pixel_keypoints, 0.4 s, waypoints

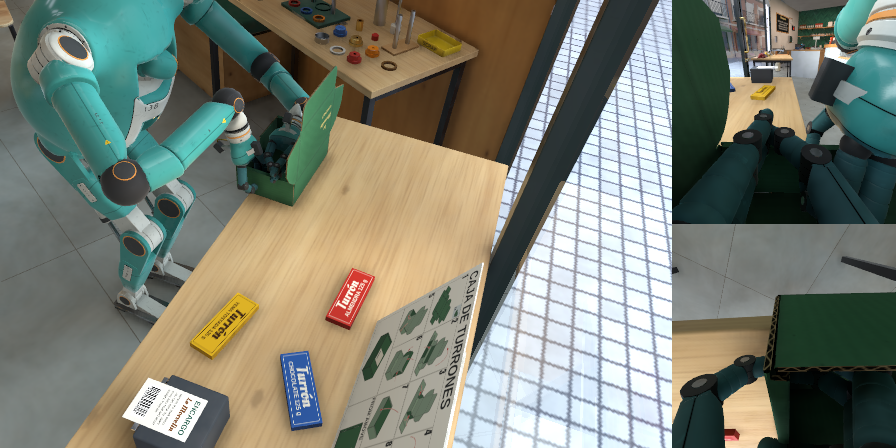R -199 -93 1398, 20 76 62, 33 -64 69, 5, tips 0 -12 130, 12 11 127, -12 9 129. L -162 -131 1341, -34 73 -60, -94 -27 20, 0, tips 0 -16 141, 12 -20 157, -12 -17 157. Base. Camera 959, 10 -70 -70

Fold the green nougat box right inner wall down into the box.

R407385501420448503422441499t500513493i500493496m500485489 L459337504436381506443384506t500482484i500505499m500509498 B500500500
